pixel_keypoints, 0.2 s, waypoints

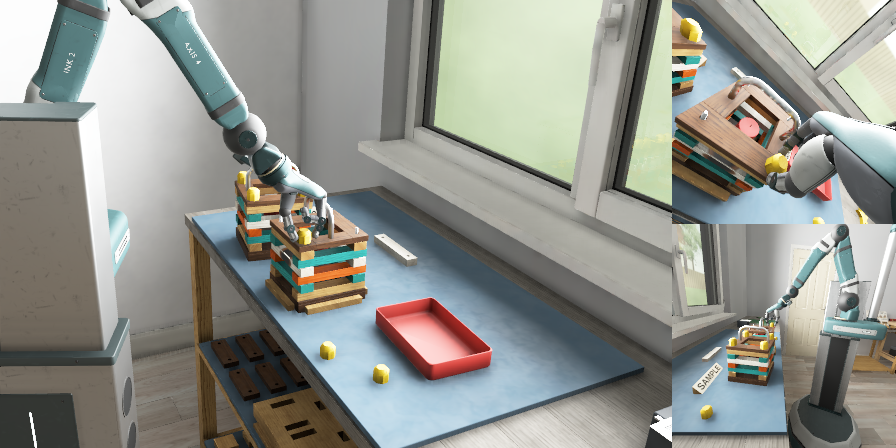R -60 18 1361, 0 94 34, 94 -12 33, 16, tips 13 25 124, 16 67 125, 7 44 69. Base. Camera 714, 3 -92 -38

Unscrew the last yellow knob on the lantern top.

R466435476461512504475512495t502507499i500496499m500500505 B500500500
